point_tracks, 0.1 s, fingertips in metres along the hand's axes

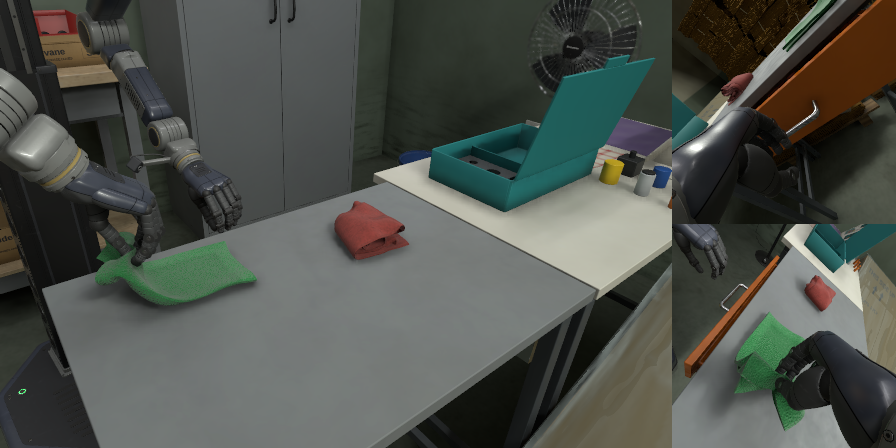R -282 35 650, -8 88 47, 82 -21 53, 0, tips 15 45 121, 21 59 126, 4 59 126, -12 51 122, -28 53 109. L -251 3 1018, 28 92 29, -64 -5 77, 26, tips 15 -26 124, 21 -67 125, 4 -67 125, -12 -68 122, -28 -70 110. Base. Camera 1262, 3 -87 -49
0: (114.5, 166.1, 0.594)
1: (118.8, 250.8, 0.645)
2: (134.3, 247.3, 0.655)
3 thumb: (0.015, 0.045, 0.121)
4 index: (0.021, 0.059, 0.126)
5 middle: (0.004, 0.059, 0.126)
6 ring: (-0.012, 0.051, 0.122)
7 little: (-0.028, 0.053, 0.109)
10: (196.5, 171.0, 0.983)
11: (212.1, 224.1, 1.035)
12: (221.7, 225.2, 1.000)
13 thumb: (0.015, -0.026, 0.124)
14 index: (0.021, -0.067, 0.125)
15 middle: (0.004, -0.067, 0.125)
16 ring: (-0.012, -0.068, 0.122)
17 little: (-0.028, -0.070, 0.110)
base: (0.000, 0.000, 0.000)

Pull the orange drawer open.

0: (114.6, 166.1, 0.594)
1: (118.8, 250.8, 0.645)
2: (134.4, 247.4, 0.655)
3 thumb: (0.020, 0.077, 0.101)
4 index: (0.020, 0.033, 0.114)
5 middle: (0.005, 0.045, 0.120)
6 ring: (-0.012, 0.051, 0.121)
10: (205.3, 175.9, 0.947)
11: (220.6, 230.4, 1.001)
12: (230.9, 232.2, 0.966)
